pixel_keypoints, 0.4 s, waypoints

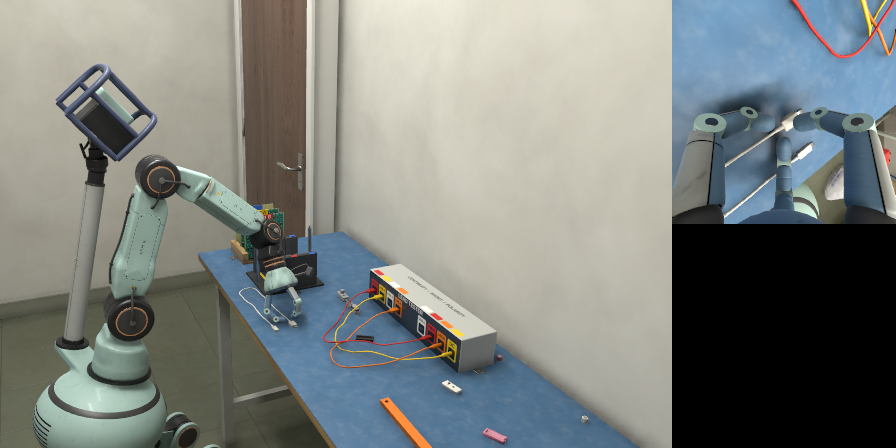R -125 270 1773, 30 95 -9, -40 4 -91, 23, tips 0 -20 133, 17 10 133, -17 10 133. Base. Camera 1669, 2 -94 -34

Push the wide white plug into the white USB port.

R443584502459643504450648500i500500500m500500500 B500500500
